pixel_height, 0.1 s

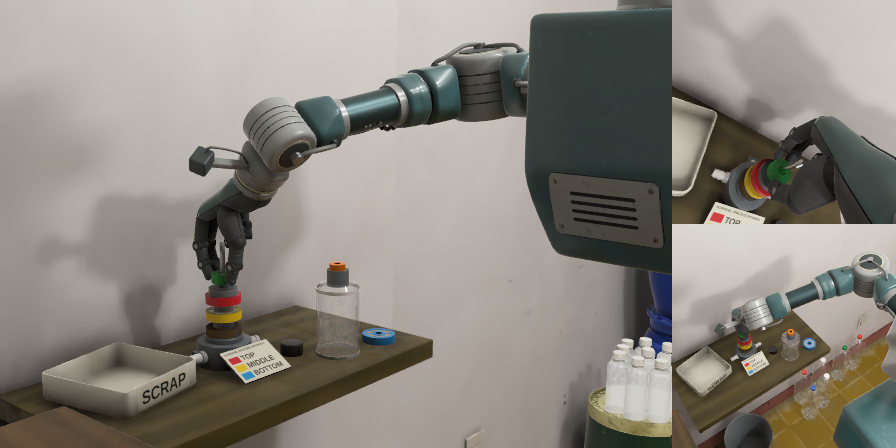R -151 285 1153, -2 100 4, -66 -4 75, 22, tips 15 29 124, 24 65 125, 6 67 124, -10 40 63, -21 39 57. Base. Camera 412, 0 19 98, 100 0 0

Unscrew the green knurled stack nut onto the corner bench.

R222270129499453500485t502518494i499492497m500491497r500500498l501500498 B500500500
